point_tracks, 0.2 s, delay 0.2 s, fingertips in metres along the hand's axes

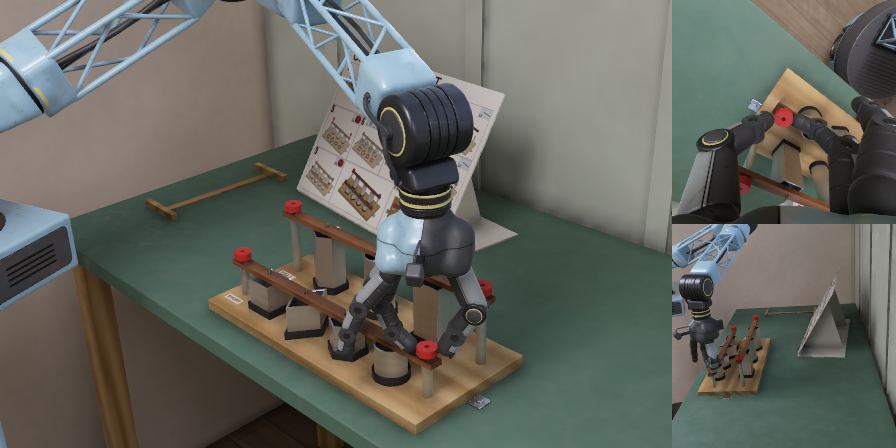R 112 140 1133, 5 90 43, -96 -7 26, 25, tips 0 -26 176, 30 96 175, 0 23 178, -30 99 175. Base. Camera 719, -5 -90 -43
0: (424.8, 250.3, 1.082)
1: (443.9, 338.9, 1.127)
2: (407.7, 335.1, 1.139)
3 thumb: (0.000, -0.026, 0.176)
4 index: (0.030, 0.096, 0.175)
5 middle: (0.000, 0.023, 0.178)
6 ring: (-0.030, 0.099, 0.175)
base: (0.000, 0.000, 0.000)

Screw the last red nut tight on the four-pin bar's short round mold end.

0: (424.4, 250.4, 1.080)
1: (443.4, 331.6, 1.141)
2: (407.4, 342.8, 1.123)
3 thumb: (0.000, -0.029, 0.176)
4 index: (0.030, 0.115, 0.165)
5 middle: (0.000, 0.026, 0.178)
6 ring: (-0.030, 0.116, 0.165)
